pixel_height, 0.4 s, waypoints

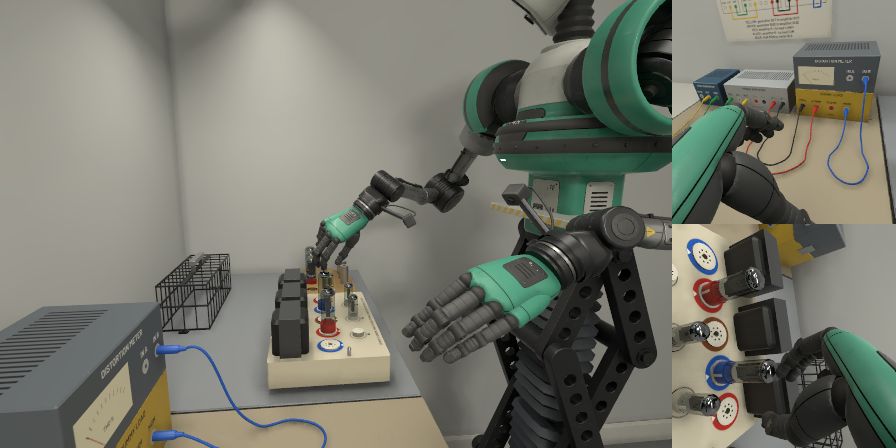R -14 243 829, -36 88 31, -70 -3 -71, 39, tips 15 19 125, 21 71 124, 6 75 126, -10 41 66, -22 39 60. L 129 210 421, -53 80 27, 72 26 64, 96, tips 15 12 123, 21 -106 124, 4 -106 125, -13 -107 122, -28 -104 102. Base. Camera 411, 0 18 98, 100 1 0

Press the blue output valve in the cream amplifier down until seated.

R330261169502500497511t500497500i506513502m500503500r500500499l500500500 L439329201500500500500 B500500500
